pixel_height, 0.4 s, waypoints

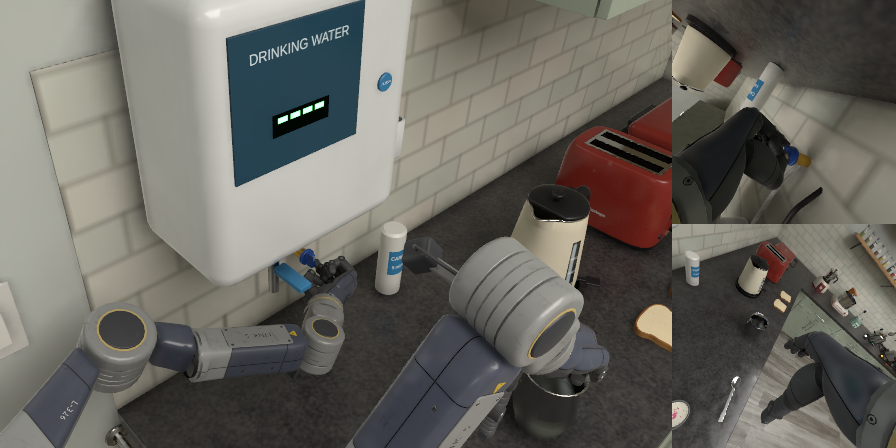R 206 512 411, 0 100 0, 72 0 69, 96, tips 15 -12 123, 21 106 124, 4 106 125, -13 107 122, -28 104 102. L -8 789 912, -48 -8 88, -79 -39 -47, 0, tips 21 -44 80, 15 -58 127, 6 -44 75, -10 -40 66, -22 -38 60. Camera 932, 3 60 80, 100 -4 0

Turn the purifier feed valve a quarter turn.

R521392420500500500500 L308265144494496519500t500500501i503517495m500500500r500500500l500500501
